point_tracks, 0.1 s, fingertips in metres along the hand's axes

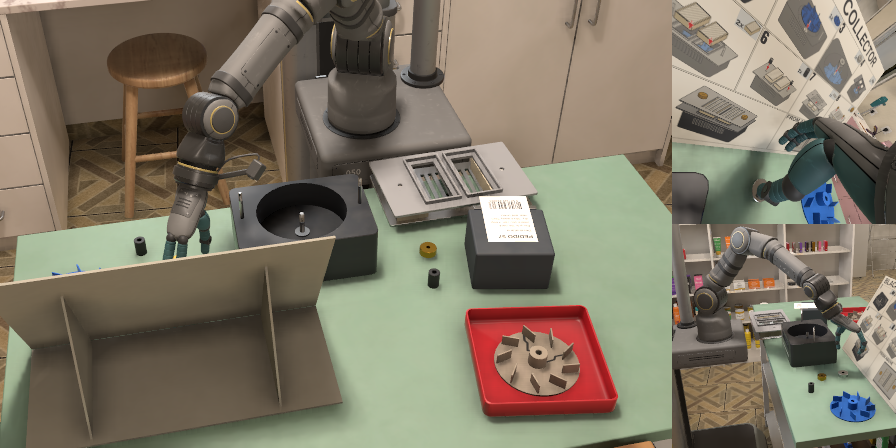R -212 56 1316, 1 77 64, -43 58 -69, 56, tips 13 5 104, 20 74 105, 5 74 105. Base. Camera 1748, 0 -77 -64
0: (181.6, 196.8, 1.239)
1: (204.8, 245.8, 1.342)
2: (176.6, 277.2, 1.289)
3 thumb: (0.013, 0.005, 0.104)
4 index: (0.020, 0.074, 0.105)
5 middle: (0.005, 0.074, 0.105)
base: (0.000, 0.000, 0.000)

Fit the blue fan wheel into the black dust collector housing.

0: (182.0, 201.9, 1.246)
1: (204.9, 250.4, 1.349)
2: (176.3, 281.6, 1.296)
